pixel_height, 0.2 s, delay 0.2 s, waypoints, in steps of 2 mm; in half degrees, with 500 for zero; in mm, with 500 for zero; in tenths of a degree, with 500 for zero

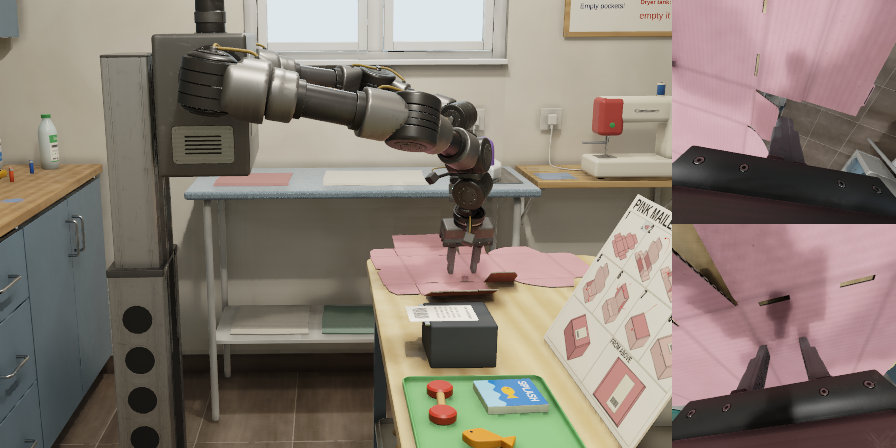R 283 527 1797, -3 94 34, -99 0 -10, 42. L 319 496 2024, 2 98 -21, -9 21 97, 0. Base. Camera 1385, 0 23 97, 100 1 0

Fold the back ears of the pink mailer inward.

R461271423500500500500 L468229449498500500501
